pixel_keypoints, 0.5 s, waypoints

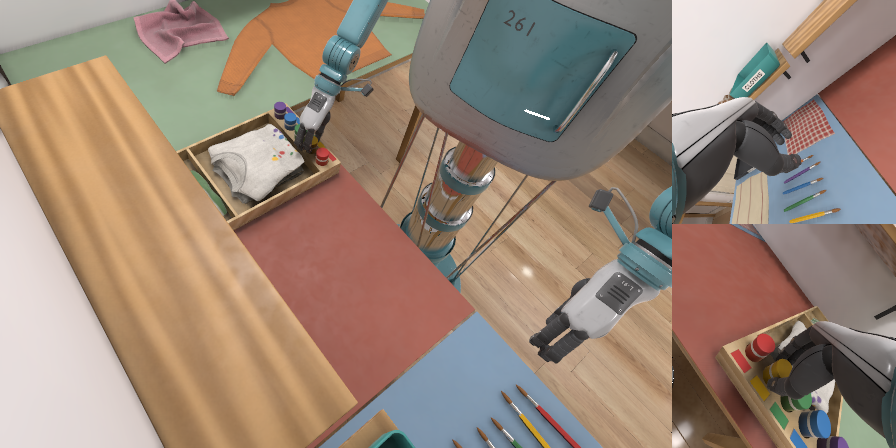R -61 -207 1051, -14 53 84, -56 66 -50, 25, tips 15 26 124, 21 66 125, 4 66 125. L 295 150 574, -17 56 81, 68 -53 51, 28, tips 15 -25 124, 21 -68 125, 4 -69 125. Base. Camera 866, 11 -51 -85

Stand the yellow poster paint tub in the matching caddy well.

R480324501481370503469387498t500493500i500508500m500507500 L769604500715643498702674502t500500500i500500500m500499500 B500500500
